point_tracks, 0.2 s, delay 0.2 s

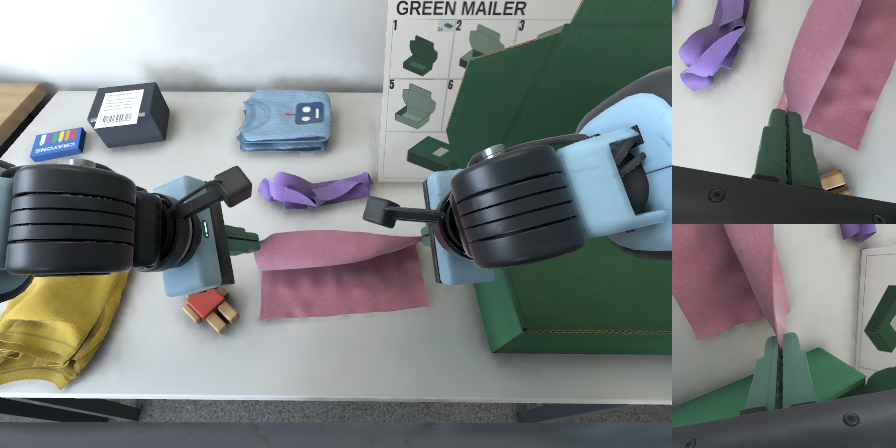R 126 15 437, 1 12 99, -10 -99 12, 2. L -114 25 429, 33 12 94, 24 95 -21, 1. Base. Head 0 54. Camera 1257, 0 -58 -81
0: (464.3, 223.8, 0.318)
1: (431.4, 242.8, 0.436)
2: (429.1, 226.4, 0.438)
10: (174.5, 233.9, 0.316)
11: (248.7, 249.7, 0.427)
12: (245.8, 234.3, 0.431)
base: (0.000, 0.000, 0.000)
head: (0.001, 0.950)

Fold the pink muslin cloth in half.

0: (458.9, 254.6, 0.329)
1: (432.0, 263.8, 0.446)
2: (429.6, 248.7, 0.449)
10: (190.9, 263.8, 0.322)
11: (253.7, 273.9, 0.435)
12: (251.4, 259.0, 0.439)
